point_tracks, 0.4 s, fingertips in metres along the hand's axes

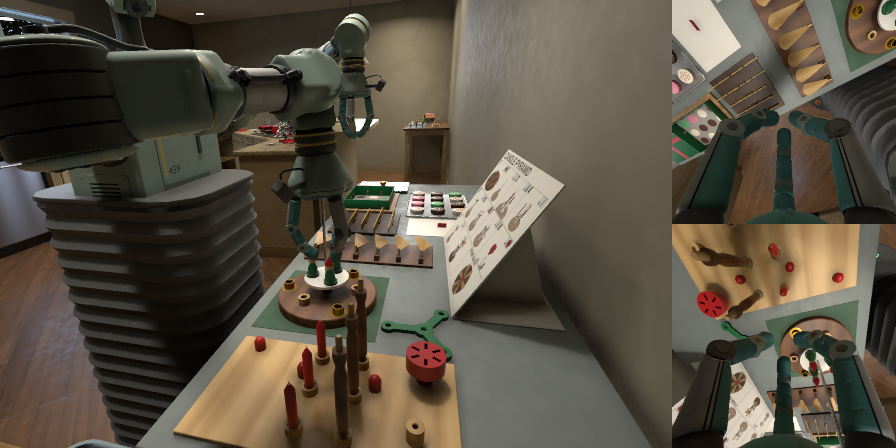R -14 39 543, 10 94 32, -52 -23 83, 28, tips 0 -22 147, 19 10 147, -19 11 147. L 51 -249 944, 4 94 33, -25 33 -91, 14, tips 0 15 147, 13 -8 147, -13 -8 147. Base. Camera 401, -4 -94 -33
0: (317.8, 172.1, 0.505)
1: (334.2, 252.4, 0.523)
2: (319.1, 243.8, 0.563)
3 thumb: (0.000, -0.022, 0.147)
4 index: (0.019, 0.010, 0.147)
5 middle: (-0.019, 0.011, 0.147)
10: (352.7, 84.2, 0.905)
11: (352.4, 132.1, 0.929)
12: (354.9, 131.0, 0.960)
13 thumb: (0.000, 0.015, 0.147)
14 index: (0.013, -0.008, 0.147)
15 middle: (-0.013, -0.008, 0.147)
base: (0.000, 0.000, 0.000)

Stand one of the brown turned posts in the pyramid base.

0: (358.1, 170.8, 0.445)
1: (370.3, 261.8, 0.466)
2: (348.5, 251.1, 0.502)
3 thumb: (0.000, -0.021, 0.147)
10: (352.6, 84.1, 0.905)
11: (352.3, 132.0, 0.928)
12: (354.8, 130.9, 0.960)
14 index: (0.013, -0.008, 0.146)
15 middle: (-0.013, -0.008, 0.146)
